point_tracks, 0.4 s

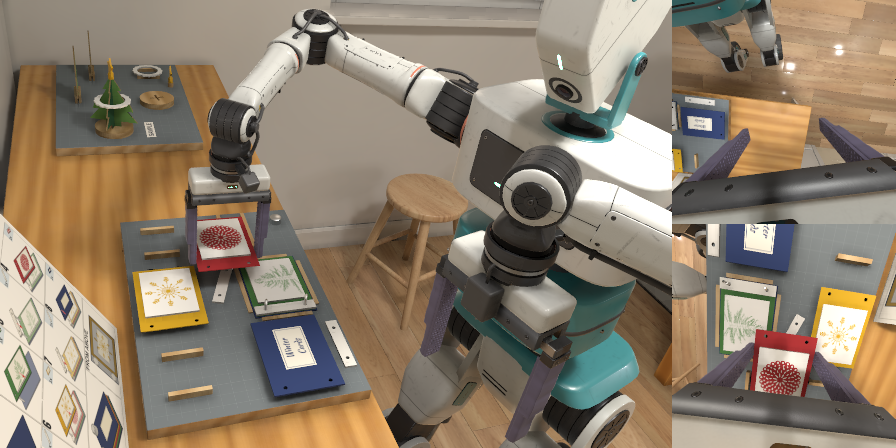R -197 50 1172, -13 82 55, -94 8 -34, 107. L 153 179 733, -13 83 55, 56 52 -65, 128. Base. Camera 792, 12 -83 -55
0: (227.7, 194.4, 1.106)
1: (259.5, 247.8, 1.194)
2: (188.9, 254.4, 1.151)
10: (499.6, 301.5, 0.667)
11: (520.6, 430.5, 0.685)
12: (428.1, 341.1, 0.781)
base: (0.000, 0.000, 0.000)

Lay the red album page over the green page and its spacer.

0: (273.5, 210.4, 1.091)
1: (301.5, 263.5, 1.178)
2: (234.2, 270.8, 1.137)
10: (499.7, 301.6, 0.667)
11: (520.7, 430.6, 0.685)
12: (428.1, 341.1, 0.781)
